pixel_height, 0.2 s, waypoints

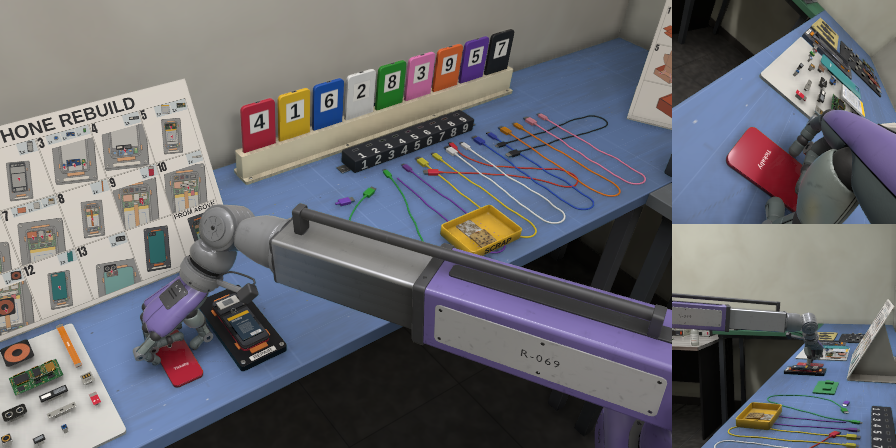R -219 850 709, 0 100 1, -84 0 -54, 26, tips 16 17 107, 16 80 106, 6 36 87, -9 31 78, -19 32 70. Base. Camera 851, 2 63 78, 100 -3 0

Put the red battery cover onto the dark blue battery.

R175355001500500500493t501505498i501495499m500500500r500500500l501500500 B500500500
